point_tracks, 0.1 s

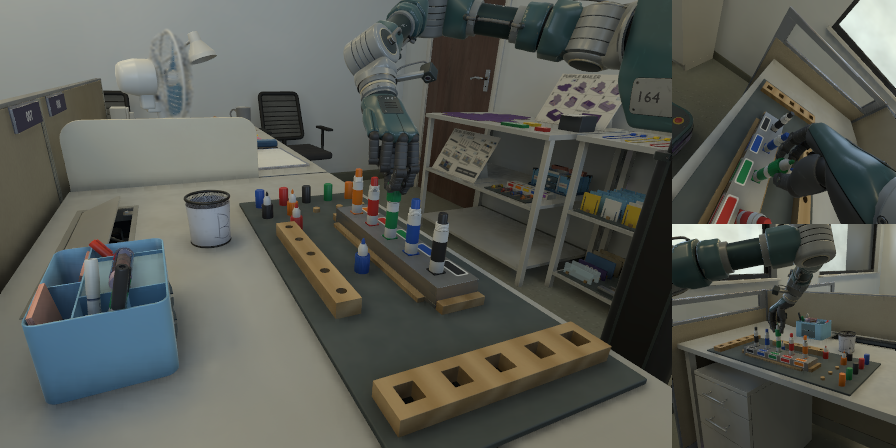R 94 -66 640, -4 93 37, 28 36 -89, 14, tips 12 33 126, 23 64 125, 3 61 122, -10 40 66, -21 39 59. Base. Camera 304, 3 -93 -36
0: (400.8, 105.2, 0.596)
1: (388.9, 179.5, 0.655)
2: (397.6, 185.3, 0.625)
3: (0.012, 0.033, 0.126)
4: (0.023, 0.064, 0.125)
5: (0.003, 0.061, 0.122)
6: (-0.010, 0.040, 0.066)
7: (-0.021, 0.039, 0.059)
base: (0.000, 0.000, 0.000)

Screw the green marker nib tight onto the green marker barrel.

0: (400.8, 105.6, 0.596)
1: (389.2, 180.1, 0.654)
2: (397.7, 185.6, 0.625)
3: (0.012, 0.032, 0.126)
4: (0.023, 0.065, 0.125)
5: (0.003, 0.062, 0.122)
6: (-0.010, 0.040, 0.065)
